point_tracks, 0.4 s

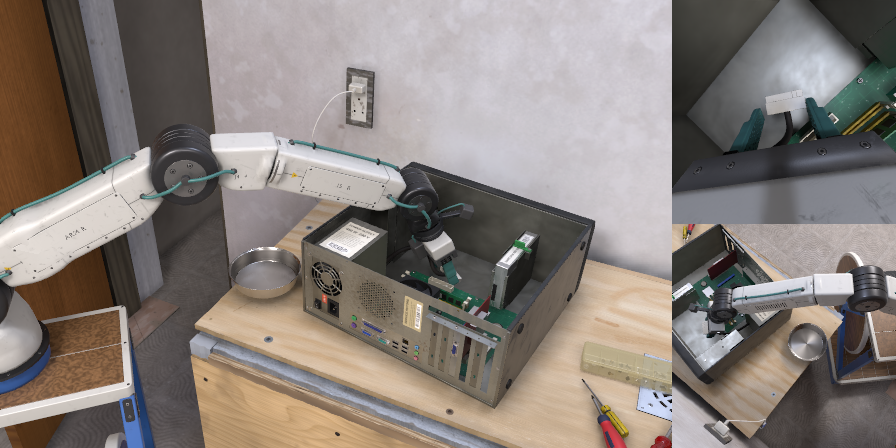R 232 98 1372, 37 70 61, 34 51 -79, 59. Camera 1725, 0 -84 -54
0: (427.9, 230.4, 1.298)
1: (435.3, 258.9, 1.403)
2: (453.0, 280.0, 1.341)

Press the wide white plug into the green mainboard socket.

0: (427.9, 230.5, 1.299)
1: (437.1, 261.3, 1.397)
2: (450.7, 277.6, 1.349)
